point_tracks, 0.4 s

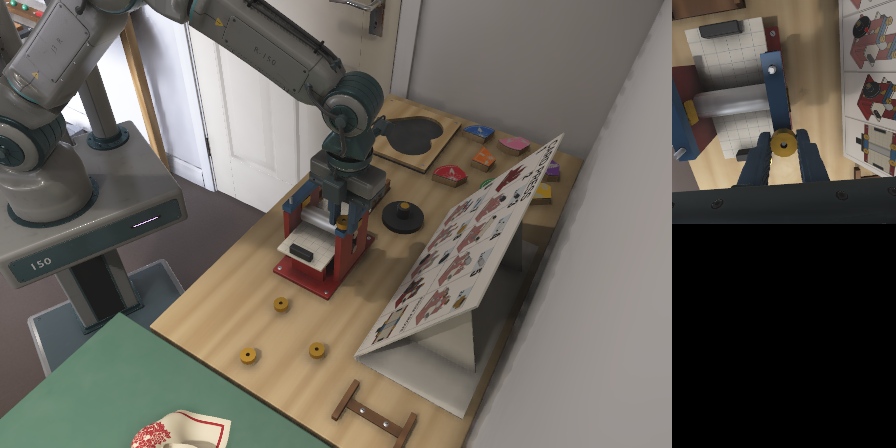R 13 -5 841, -4 70 71, 82 43 -37, 24. Base. Camera 753, 3 -70 -71
0: (347.2, 163.6, 0.755)
1: (331.9, 214.5, 0.849)
2: (353.9, 225.9, 0.833)
base: (0.000, 0.000, 0.000)

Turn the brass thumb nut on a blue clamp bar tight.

0: (346.7, 162.2, 0.753)
1: (341.9, 214.9, 0.846)
2: (343.0, 223.4, 0.832)
